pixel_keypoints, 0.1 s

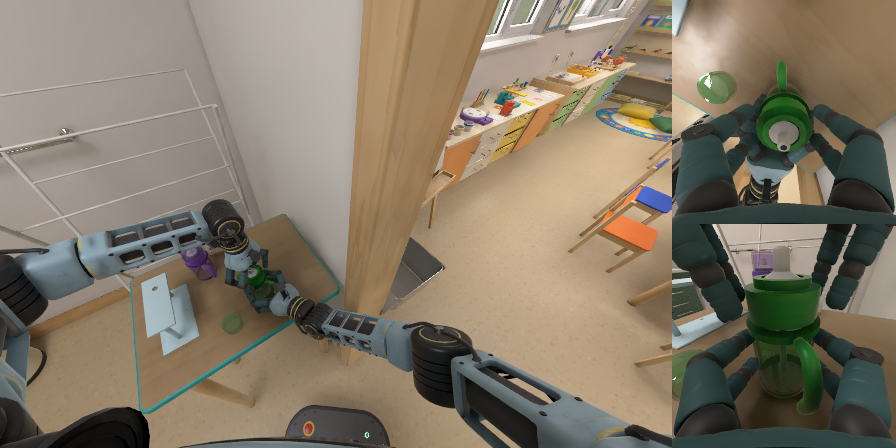R -228 184 686, -85 -29 45, 52 -63 57, 54, tips 18 -36 131, 19 35 131, -19 35 131, -19 -36 131. L -233 140 641, 0 67 74, 31 -71 64, 60, tips 19 38 131, 19 -38 131, -19 -38 131, -19 38 131. Base. Camera 679, 0 -67 -74

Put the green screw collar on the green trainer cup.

R454617500416602506430579494t500520496i500468490m500468490r500533490 L402535500415554504417594496t500500500i500500500m500500500r500501500 B500500500
